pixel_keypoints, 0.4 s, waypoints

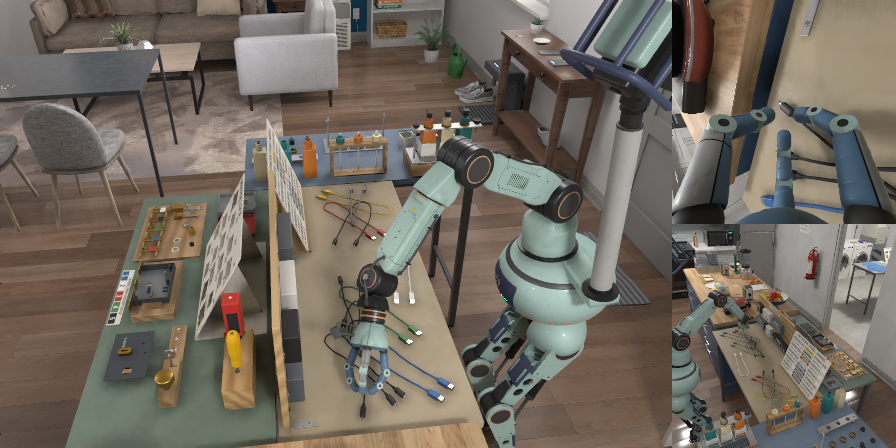R 64 380 1306, -15 97 -20, 16 22 96, 25, tips 0 -20 146, 18 10 146, -17 10 146. Base. Camera 1965, -2 -82 -57

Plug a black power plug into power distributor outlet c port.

R531688496525767497527765492t500500501i500500501m500500501 B500500500
